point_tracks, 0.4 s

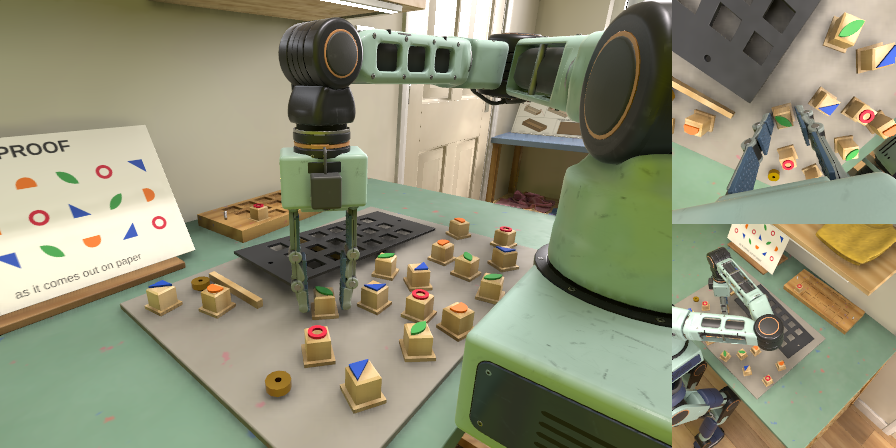R -15 87 501, 0 94 35, 99 -5 11, 41. Base. Camera 301, 0 -93 -36
0: (321.9, 201.9, 0.459)
1: (299.7, 292.3, 0.498)
2: (346.7, 289.3, 0.505)
base: (0.000, 0.000, 0.000)

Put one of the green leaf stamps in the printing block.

0: (322.6, 201.8, 0.459)
1: (310.2, 291.3, 0.499)
2: (336.3, 289.8, 0.503)
